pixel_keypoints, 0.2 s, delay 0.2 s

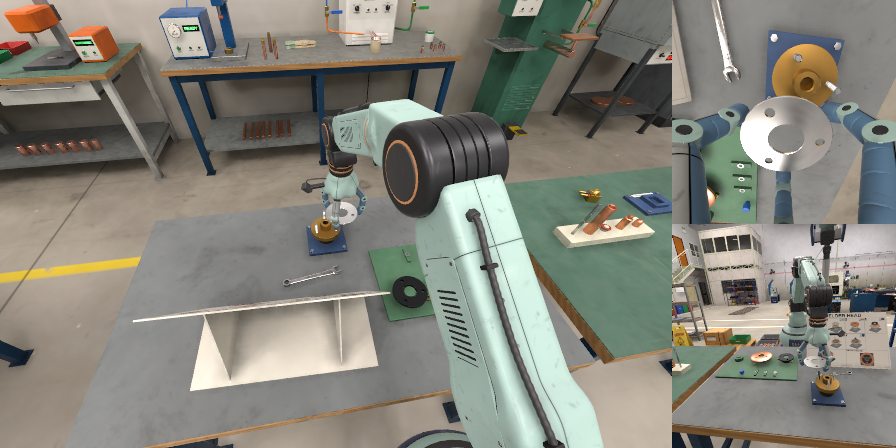R 14 -29 791, 1 69 73, 25 -70 66, 84, tips 0 -47 146, 43 25 147, -46 25 147. Base. Camera 1551, 0 -69 -73

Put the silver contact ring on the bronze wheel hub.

R487438534483501539493472523t500504500i497498500m504497500 B500500500
